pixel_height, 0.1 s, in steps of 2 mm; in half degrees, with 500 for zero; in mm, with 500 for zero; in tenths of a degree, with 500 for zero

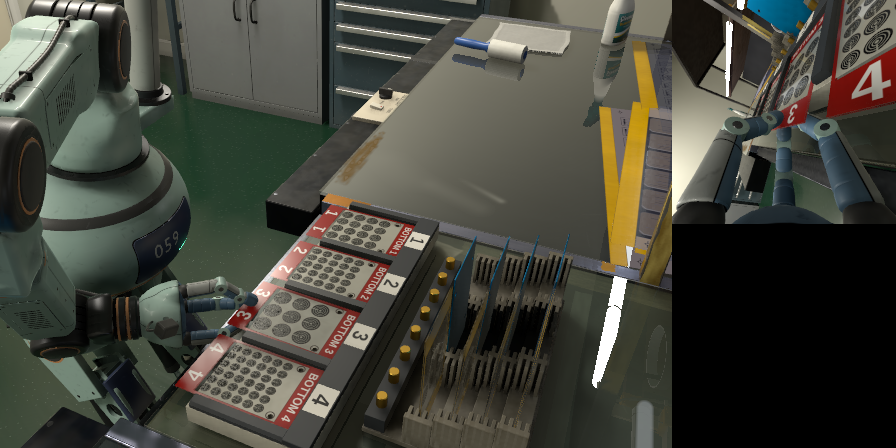R -121 617 690, 96 8 25, -8 100 -1, 0, tips 0 -9 146, 5 3 146, -6 3 146. Base. Camera 1428, 0 57 82, 100 -1 0

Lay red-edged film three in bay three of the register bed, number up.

R248306404500500501510t500516490i481489485m519489485 B500500500
